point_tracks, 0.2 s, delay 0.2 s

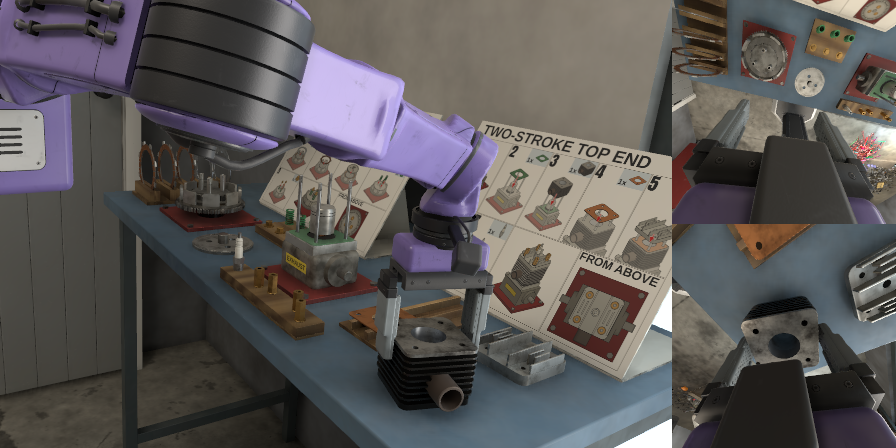R 104 133 696, -8 96 28, 96 0 28, 94. L -224 -282 1150, -8 96 28, 61 27 -75, 94. Base. Camera 371, 8 -96 -28
0: (440.8, 239.7, 0.662)
1: (379.8, 343.1, 0.680)
2: (472.0, 337.7, 0.712)
10: (217.0, 4.4, 1.117)
11: (229.7, 74.8, 1.107)
12: (201.6, 69.7, 1.193)
base: (0.000, 0.000, 0.000)

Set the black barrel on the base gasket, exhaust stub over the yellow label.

0: (440.7, 239.9, 0.662)
1: (388.2, 342.8, 0.682)
2: (464.2, 338.2, 0.709)
10: (216.9, 4.4, 1.117)
11: (229.6, 74.8, 1.108)
12: (201.5, 69.6, 1.193)
